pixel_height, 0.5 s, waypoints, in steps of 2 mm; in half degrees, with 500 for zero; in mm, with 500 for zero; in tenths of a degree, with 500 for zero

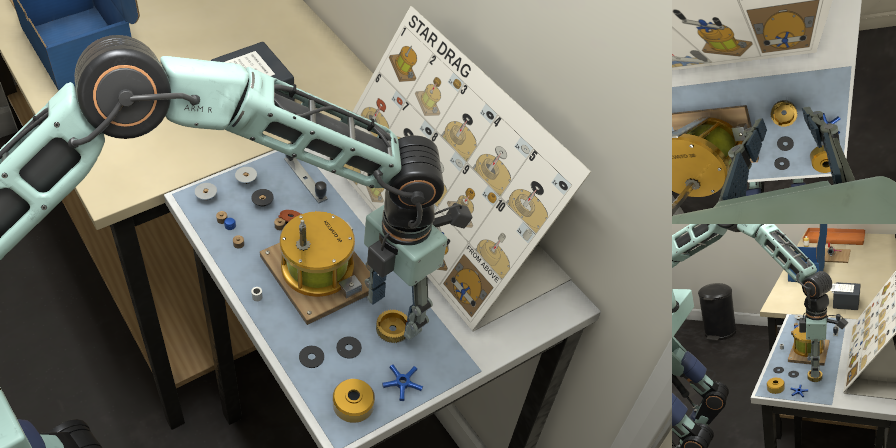R 97 1020 714, -2 100 0, 64 1 -77, 66. Base. Camera 1857, 1 76 65, 100 -1 0

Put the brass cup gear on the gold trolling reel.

R394317406501499500500 B500500500
